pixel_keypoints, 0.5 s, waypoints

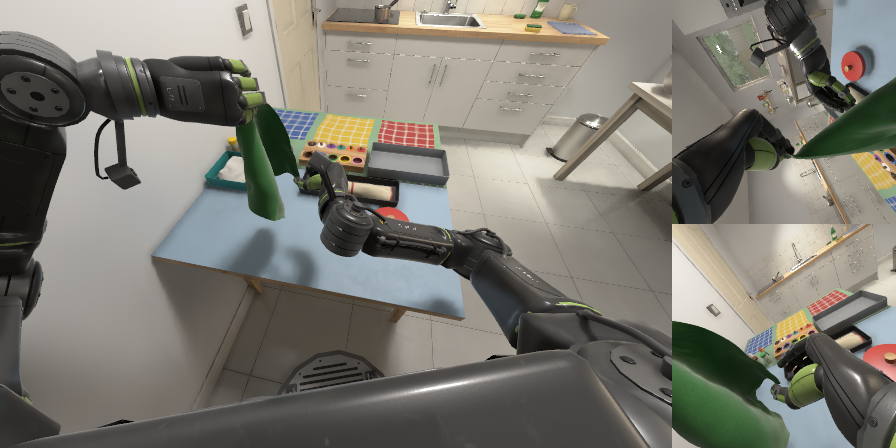R -68 -110 504, -73 -21 65, 61 -63 49, 28, tips 15 25 124, 21 68 126, 4 68 125, -12 69 121, -27 71 109. L -141 -197 372, 24 -48 84, -96 -21 16, 0, tips 9 -50 122, 21 -47 125, 2 -54 128, -12 -47 122, -28 -49 109. Base. Camera 577, 0 -61 -79

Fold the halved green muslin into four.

R509433500461435497477417503t500500500i500500500m500500500r500501500l500500500 L360327500410321500420324500t511470481i497520489m504518490r500499500l500500500 B500500500
